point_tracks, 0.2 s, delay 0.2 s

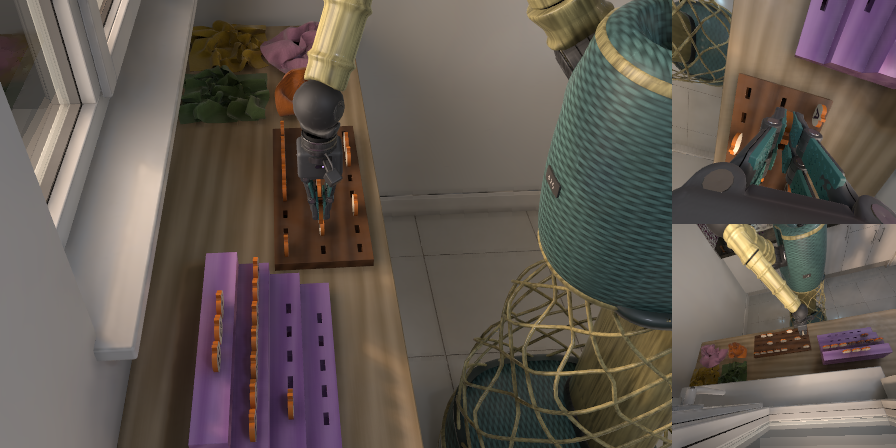R -30 -37 1325, 0 72 70, -100 4 -5, 7. Camera 1026, 1 -72 -69
0: (318.6, 154.8, 1.241)
1: (326.6, 203.3, 1.326)
2: (312.4, 203.9, 1.325)

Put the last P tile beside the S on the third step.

0: (310.0, 193.3, 1.166)
1: (317.0, 242.7, 1.249)
2: (305.7, 243.1, 1.248)
